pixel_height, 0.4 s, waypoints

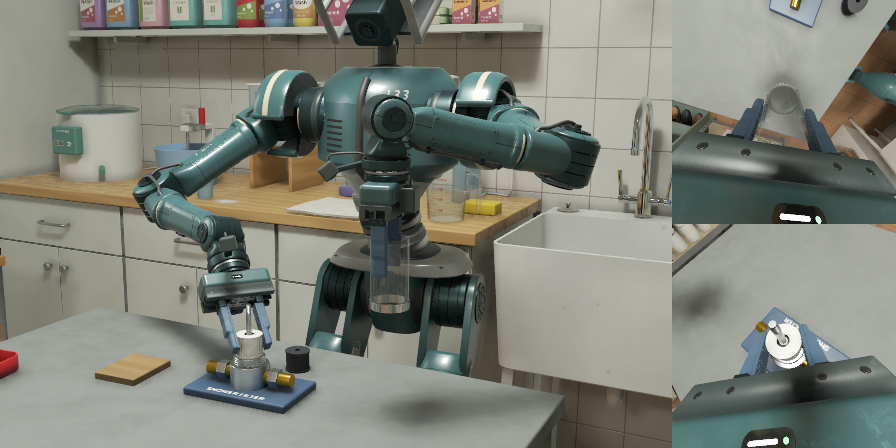R -134 444 1270, 29 67 -68, -92 -1 -40, 41. L 72 301 1203, 1 100 0, 34 0 94, 56. Base. Camera 528, 0 20 98, 100 0 0

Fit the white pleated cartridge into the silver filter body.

R249341084500500500519 L386262227500500500490 B500500500
